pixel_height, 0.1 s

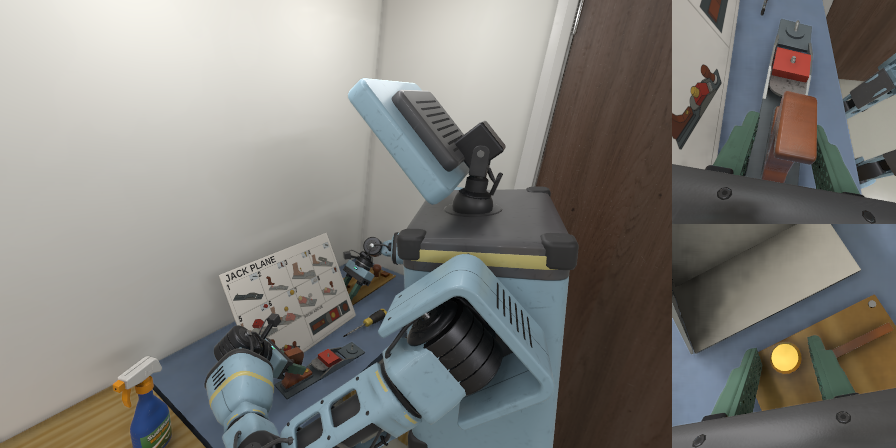R 75 733 1182, -47 82 -33, -58 -1 81, 45. L -70 691 768, 59 64 50, 65 0 -76, 46. Base. Camera 760, 2 36 93, 100 -6 0

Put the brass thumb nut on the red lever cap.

R344294027500500500473 L294363068500499500470 B500500500
